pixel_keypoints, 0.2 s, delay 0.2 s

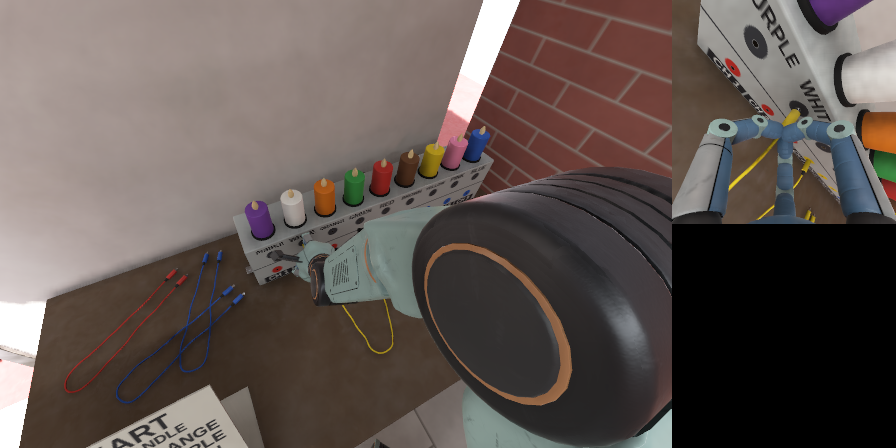R -70 73 699, -28 -11 95, 67 -73 12, 1, tips 0 -9 133, 4 3 131, -8 6 134. Base. Head 30 51. Camera 714, 0 -63 -78

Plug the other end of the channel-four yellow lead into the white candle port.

R480550514466541511473528512t500518485i482489482m522486477 B500500500
